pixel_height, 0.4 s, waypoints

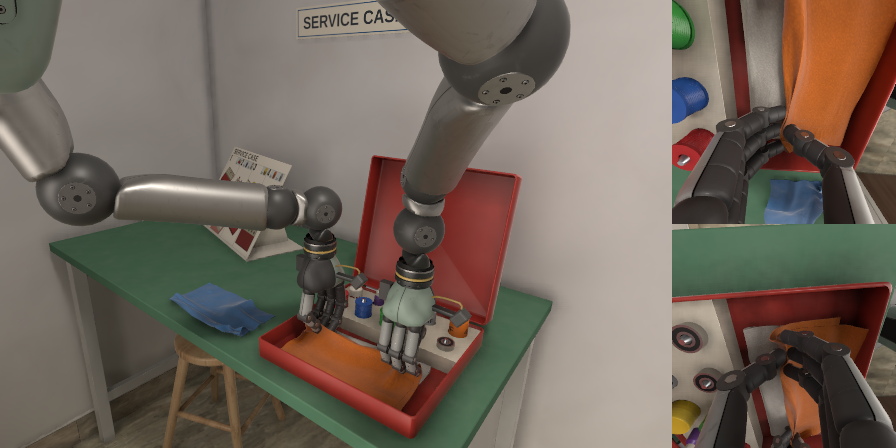R 128 436 596, -1 100 -2, -59 -2 -80, 0, tips 0 -6 143, 23 5 145, 0 11 147, -23 5 145. L -21 436 705, 1 100 1, -61 1 -80, 0, tips 0 8 143, 23 -7 145, 0 -10 146, -23 -6 145. Base. Camera 481, 1 31 95, 100 -2 0

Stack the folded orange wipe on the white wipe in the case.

R409359038500500500500t500504498i500499500m500494498r500500500 L324323038500500500499t500496498i500500500m500504498r500500500 B500500500
